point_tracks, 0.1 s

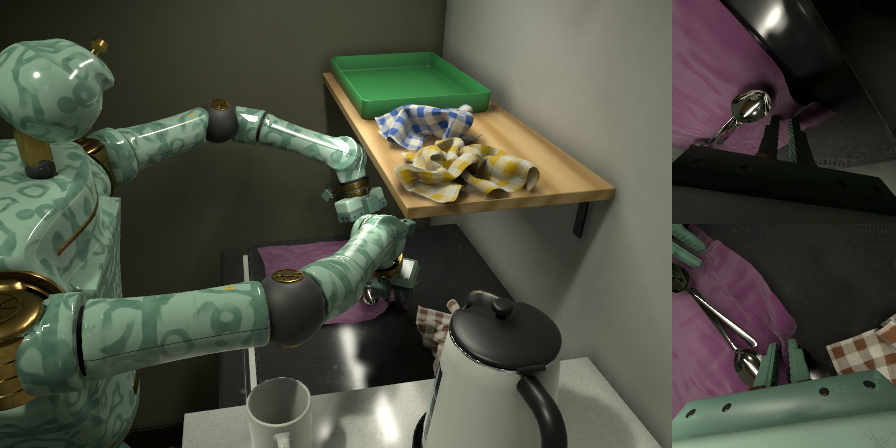R 112 141 1110, 20 57 80, 92 17 -35, 14. L 84 47 1280, 30 94 17, 74 -34 58, 14. Base. Camera 679, -1 -87 -48
0: (384.1, 263.8, 1.014)
1: (383.8, 292.9, 1.116)
2: (400.4, 296.7, 1.104)
10: (356.9, 193.7, 1.259)
11: (377.4, 241.1, 1.290)
12: (366.8, 246.6, 1.270)
base: (0.000, 0.000, 0.000)

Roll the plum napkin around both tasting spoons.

0: (383.3, 264.5, 1.016)
1: (384.3, 294.1, 1.117)
2: (398.0, 297.2, 1.107)
10: (356.3, 194.3, 1.258)
11: (375.9, 242.3, 1.287)
12: (367.2, 246.8, 1.271)
